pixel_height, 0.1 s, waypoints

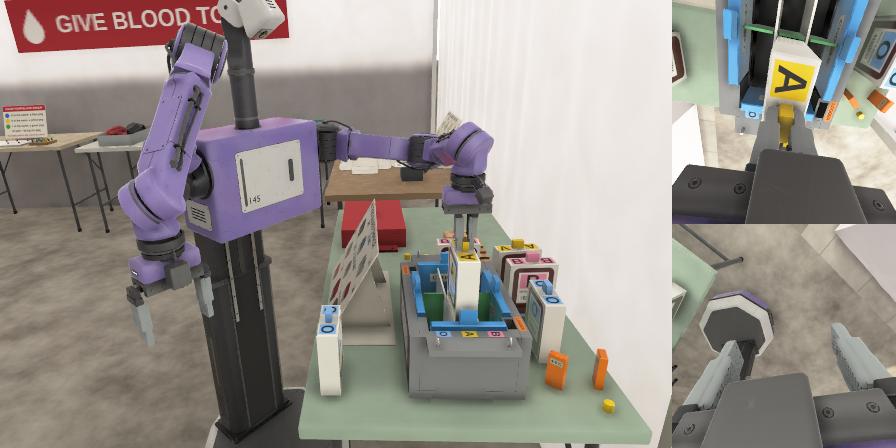R -278 401 636, 0 100 0, -69 0 -72, 94. L 256 400 896, 1 100 -1, 100 -1 -8, 14. Base. Camera 724, -2 36 93, 100 5 0

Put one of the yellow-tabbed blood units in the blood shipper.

R176320324 L462262275500499500487 B500500500
